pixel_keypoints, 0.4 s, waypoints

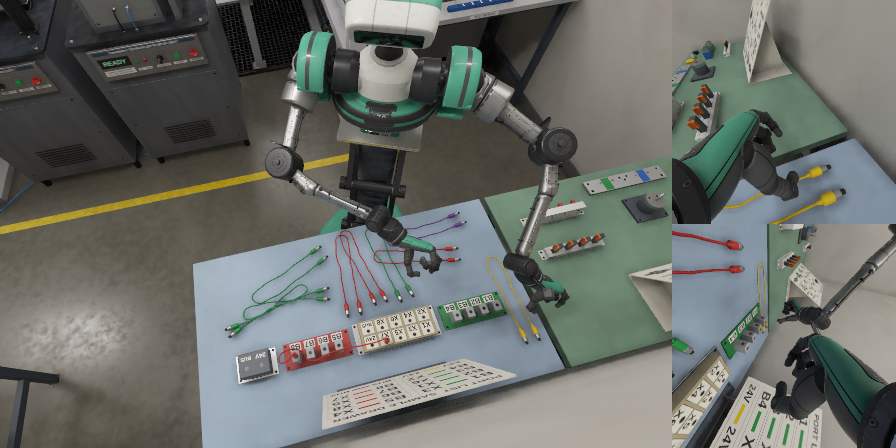R 260 152 1039, 22 98 4, 97 -22 8, 14, tips 17 26 106, 17 67 108, 6 43 74, -10 40 66, -21 39 59. L 637 258 1089, 14 84 53, -97 22 -8, 39, tips 15 -9 116, 15 -83 117, 6 -43 74, -10 -40 67, -21 -39 59. Base. Camera 2021, -3 -47 -88

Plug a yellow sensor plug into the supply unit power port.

R580517500t500500500i500500500m500500500r500500499l500500500 L713585512696632511716625511t501500500i500498501m500500500r500500500l500500500 B500500500
